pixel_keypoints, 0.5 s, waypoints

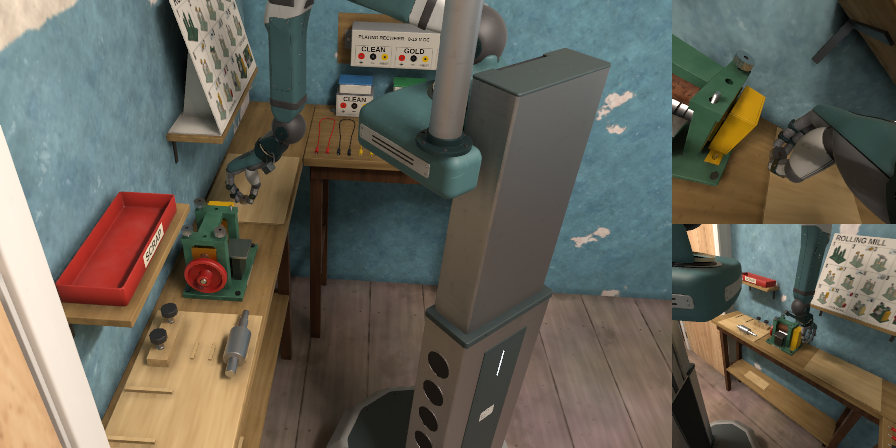R -223 -65 1413, -4 81 58, -93 -25 28, 16, tips 16 31 124, 24 61 125, 5 62 125. Base. Camera 890, 2 -81 -58

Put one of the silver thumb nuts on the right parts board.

R402411572410473569403469567t502519494i498490497m500492496 B500500500
